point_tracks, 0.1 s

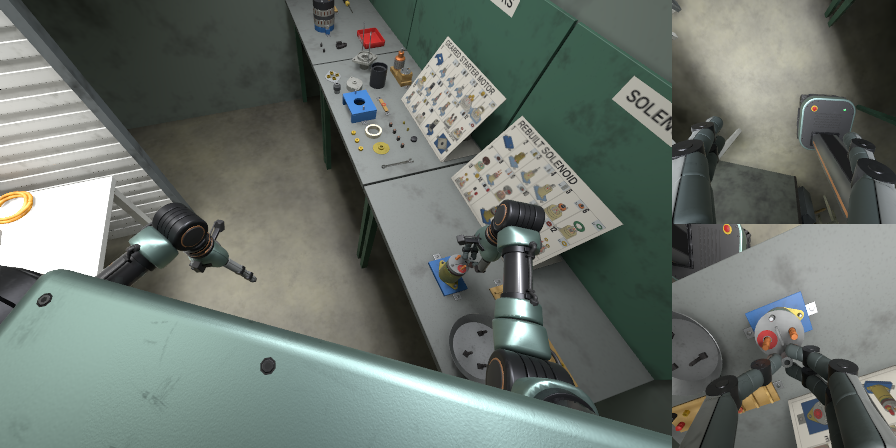R 382 100 783, 1 48 88, 4 -88 48, 2, tips 0 -10 145, 12 9 147, -12 9 147. L -288 122 716, 0 50 87, 97 21 -12, 126, tips 0 75 145, 12 -74 147, -12 -74 147. Base. Camera 1660, 0 -50 -86
0: (490.5, 240.5, 0.677)
1: (470.7, 262.1, 0.778)
2: (469.2, 254.7, 0.788)
3: (0.000, -0.010, 0.145)
4: (0.012, 0.009, 0.147)
5: (-0.012, 0.009, 0.147)
10: (205.0, 251.0, 0.613)
11: (250.1, 276.9, 0.707)
12: (198.1, 263.7, 0.725)
13: (0.000, 0.075, 0.145)
14: (0.012, -0.074, 0.147)
15: (-0.012, -0.074, 0.147)
base: (0.000, 0.000, 0.000)

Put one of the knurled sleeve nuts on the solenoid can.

0: (489.4, 241.4, 0.681)
1: (469.8, 262.3, 0.782)
2: (468.4, 255.7, 0.792)
3: (0.000, -0.007, 0.144)
4: (0.012, 0.007, 0.146)
5: (-0.012, 0.006, 0.146)
10: (205.0, 251.0, 0.613)
11: (250.1, 276.9, 0.708)
12: (198.1, 263.7, 0.725)
